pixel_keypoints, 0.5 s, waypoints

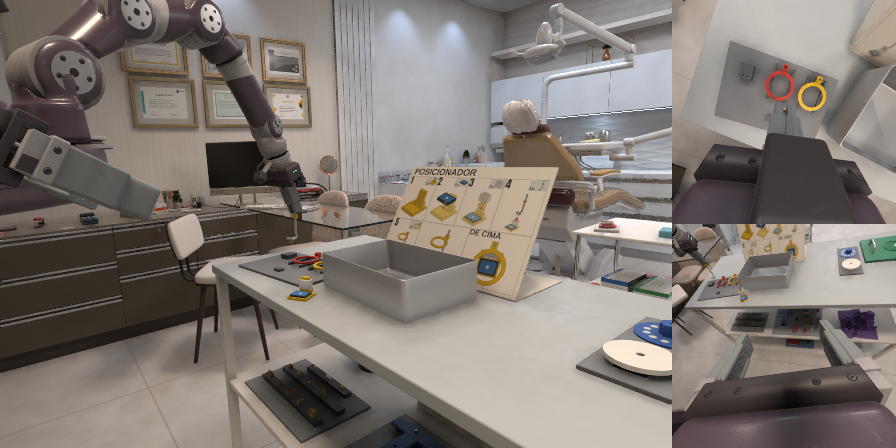R -197 -25 359, 56 35 75, 77 11 -63, 94. L -112 -46 1113, 27 86 44, 78 8 -62, 4. Base. Camera 320, -4 -98 -17

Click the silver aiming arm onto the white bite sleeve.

R119346500250450500306463500 L455419345470489360465489355 B500500500
